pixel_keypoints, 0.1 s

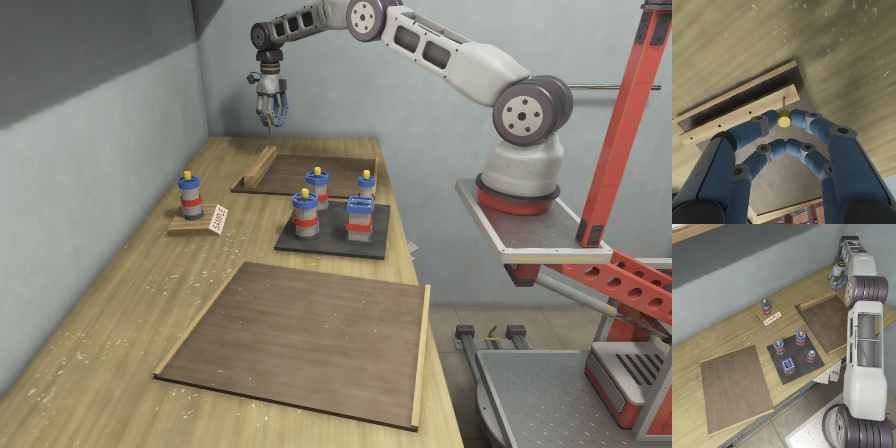R -197 -320 1422, -1 88 47, 49 -41 77, 9, tips 18 -12 147, 18 13 147, -18 8 144, -18 -4 144. Base. Camera 531, 1 -88 -48

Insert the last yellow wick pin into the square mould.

R435270483435331486439329481t500512495i500482493m500492496r500509496 B500500500
